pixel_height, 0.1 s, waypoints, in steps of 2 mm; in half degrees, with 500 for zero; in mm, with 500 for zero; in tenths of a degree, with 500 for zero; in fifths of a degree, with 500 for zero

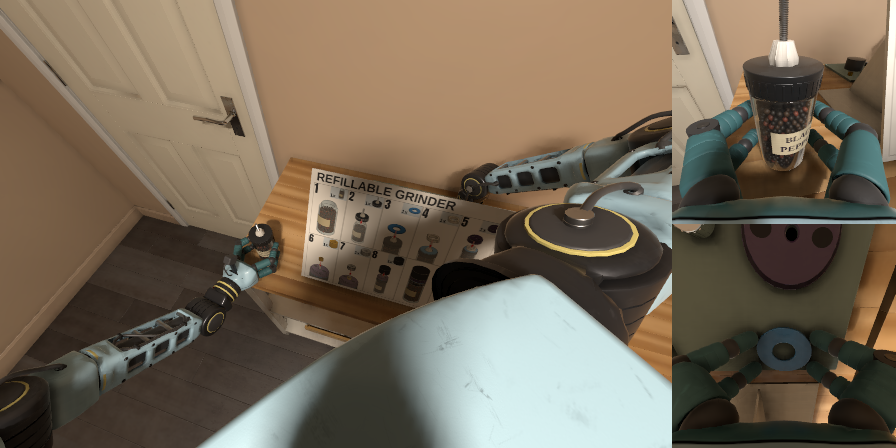R 335 666 408, 0 100 1, 96 0 -29, 47, tips 18 -32 115, 19 32 115, -19 32 115, -19 -32 115. L -192 626 337, 44 17 88, 90 0 -45, 49, tips 18 32 131, 19 -34 131, -19 -34 131, -19 32 131. Base. Head -35 57. Camera 1555, 0 84 55, 100 0 0

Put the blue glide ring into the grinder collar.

R447231444500500500491t500504496i500495496m500495496r500505496 L265245464501501501485t501468490i501551473m501552473r501451474 B500500501 E501500
